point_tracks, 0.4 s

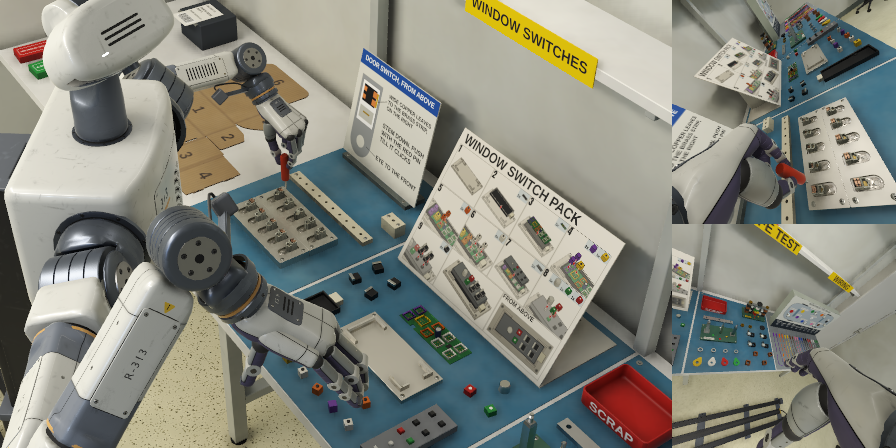R -37 168 1141, 0 78 63, 100 3 -4, 96, tips 15 -12 123, 21 106 124, 4 106 125, -13 107 122, -28 104 102. L -106 -131 2206, 4 80 60, -79 -35 51, 5, tips 15 -32 124, 16 -59 125, 7 -45 63, -11 -43 56, -22 -42 51. Base. Camera 1392, 0 -78 -63
0: (298.7, 296.6, 1.065)
1: (247.8, 375.9, 1.143)
2: (354.4, 379.7, 1.139)
3: (0.015, -0.012, 0.123)
4: (0.021, 0.106, 0.124)
5: (0.004, 0.106, 0.125)
6: (-0.013, 0.107, 0.122)
7: (-0.028, 0.104, 0.102)
10: (280.5, 111.2, 2.134)
11: (279.8, 158.7, 2.212)
12: (288.8, 162.4, 2.200)
13: (0.015, -0.032, 0.124)
14: (0.016, -0.059, 0.125)
15: (0.007, -0.045, 0.063)
16: (-0.011, -0.043, 0.056)
17: (-0.022, -0.042, 0.051)
base: (0.000, 0.000, 0.000)

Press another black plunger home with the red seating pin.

0: (298.5, 296.9, 1.065)
1: (247.6, 376.2, 1.143)
2: (354.2, 380.0, 1.139)
10: (278.9, 111.6, 2.146)
11: (279.1, 159.2, 2.223)
12: (286.3, 162.2, 2.213)
13: (0.019, -0.058, 0.114)
14: (0.021, -0.034, 0.113)
15: (0.007, -0.044, 0.063)
16: (-0.011, -0.043, 0.055)
